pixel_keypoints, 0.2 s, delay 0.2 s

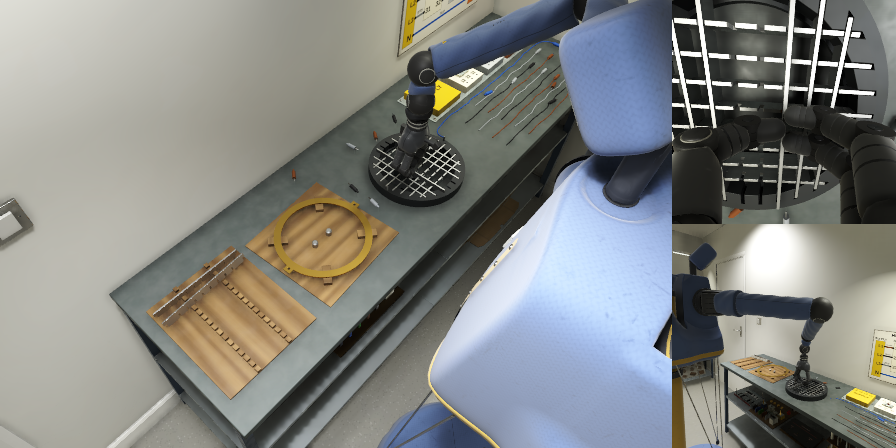R 230 -172 1647, 0 62 78, -67 58 -46, 0, tips 0 -10 159, 15 9 160, -15 9 160. Camera 1233, 0 -62 -79

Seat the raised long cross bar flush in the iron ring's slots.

R577375502t500507495i500494497m500494497
